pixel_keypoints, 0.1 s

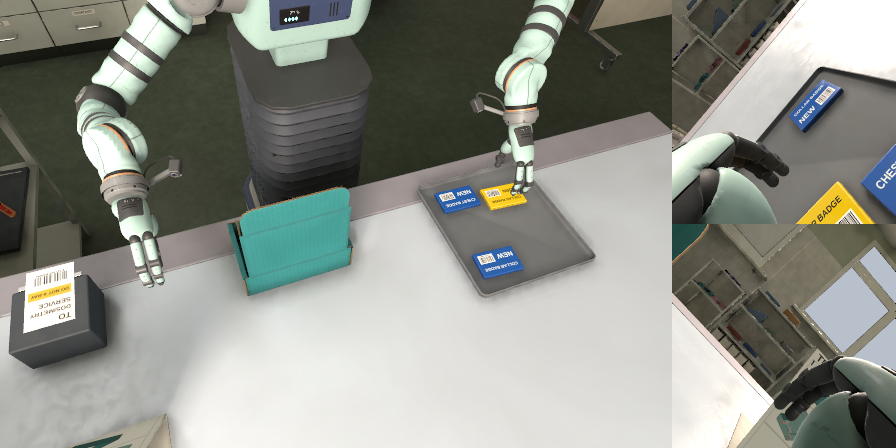R -270 70 672, 15 91 39, 31 33 -89, 43, tips 13 12 104, 18 67 105, 3 68 105. L 361 -100 941, -4 59 80, -27 -78 56, 67, tips 12 1 104, 18 -79 105, 4 -79 105. Base. Camera 1541, 3 -59 -81

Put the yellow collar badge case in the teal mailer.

R295457500322553503320582497t500500500i500500500m500500500 L699364503666404504688452500t500501500i500499500m500500500 B500500500
